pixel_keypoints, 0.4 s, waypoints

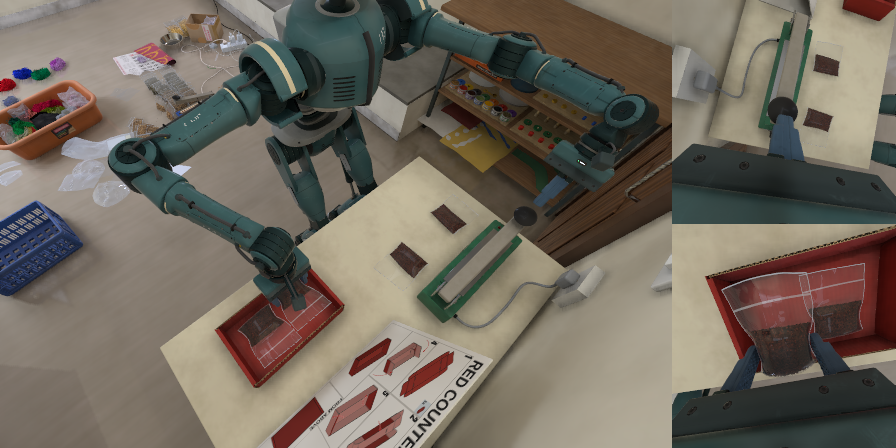R -108 154 705, 1 53 85, -73 58 -35, 71. L 461 -53 679, -37 70 61, -68 -65 34, 0. Base. Camera 779, 3 -49 -87

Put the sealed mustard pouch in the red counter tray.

R448578572468590559442623565 L749396500697458502708468498 B500500500
